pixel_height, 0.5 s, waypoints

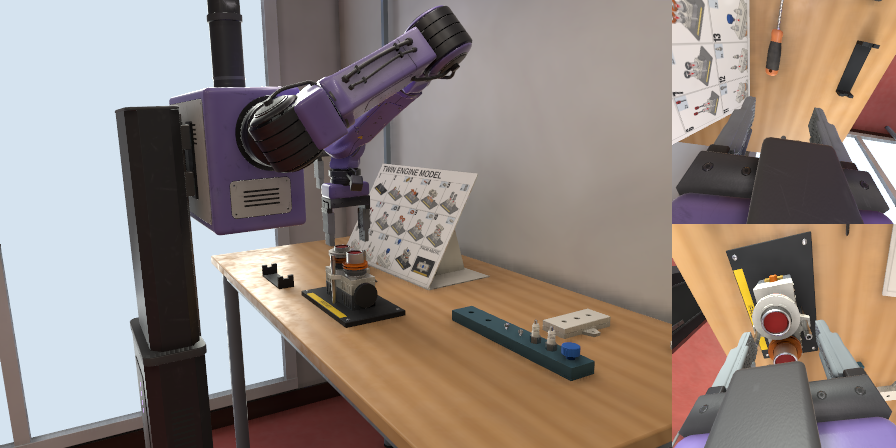R 14 267 1197, 0 100 0, 91 0 42, 72. L -14 177 1471, 0 100 0, -91 0 -42, 66. Base. Camera 416, -1 19 98, 100 4 0

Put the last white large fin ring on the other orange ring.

R406244150500500500500 L333181241500500500500 B500500500
